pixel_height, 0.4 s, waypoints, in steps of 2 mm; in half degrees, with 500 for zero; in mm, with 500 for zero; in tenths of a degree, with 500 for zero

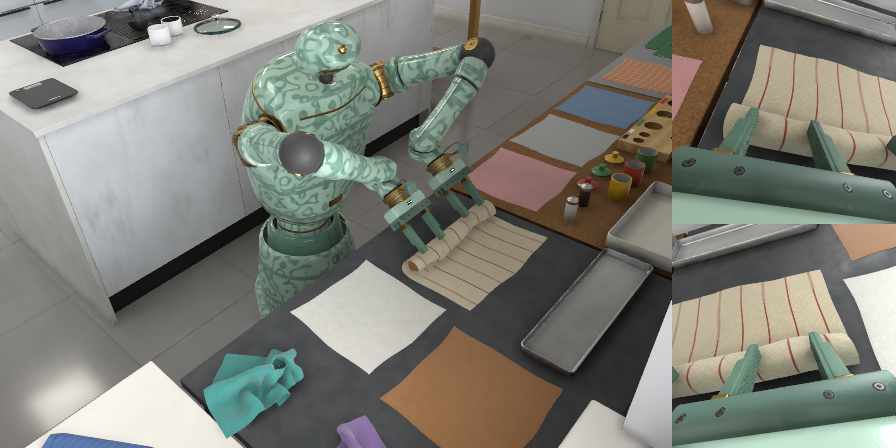R 178 900 1123, 56 63 -54, -69 0 -73, 60. L 301 899 1258, 56 63 -53, -69 0 -73, 60. Base. Camera 1734, -4 60 80, 100 6 0

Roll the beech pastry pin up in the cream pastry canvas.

R436246413495501495500 L477211413495500495490 B500500500
